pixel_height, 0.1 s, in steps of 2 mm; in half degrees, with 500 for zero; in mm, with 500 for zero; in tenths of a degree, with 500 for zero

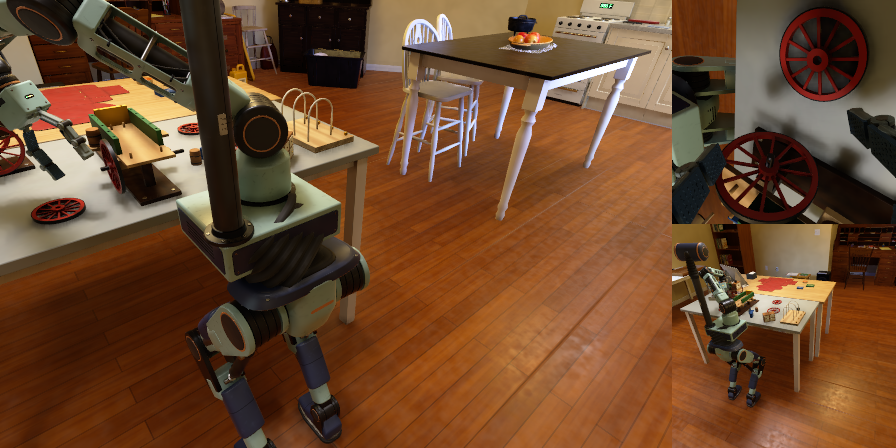R -581 402 838, 52 84 -11, -79 53 30, 126. Base. Camera 1320, 2 54 84, 100 -3 0

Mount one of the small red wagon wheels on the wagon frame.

R064168457479492512494
